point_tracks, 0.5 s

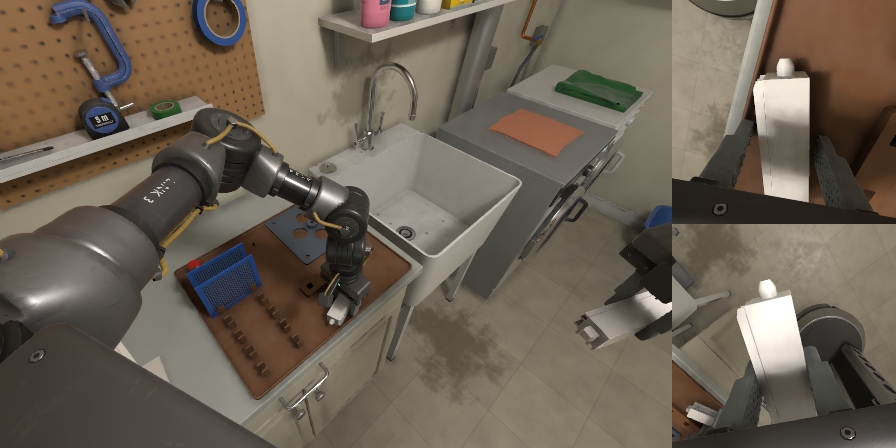R 393 122 414, 0 70 72, 30 69 -66, 35. L 20 188 757, 0 69 72, -73 -49 47, 54. Base. Head 25 46. Camera 1582, 0 -70 -72
0: (709.9, 259.4, 0.327)
1: (613.0, 297.1, 0.432)
2: (651.8, 334.0, 0.395)
10: (344.4, 271.9, 0.670)
11: (332.3, 291.4, 0.775)
12: (355.1, 310.1, 0.739)
base: (0.000, 0.000, 0.000)
head: (0.430, 0.801)

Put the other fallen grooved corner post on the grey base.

0: (709.6, 259.3, 0.327)
1: (616.7, 300.6, 0.428)
2: (647.1, 329.6, 0.399)
10: (344.3, 271.9, 0.671)
11: (336.7, 295.0, 0.768)
12: (350.2, 306.1, 0.747)
head: (0.429, 0.803)
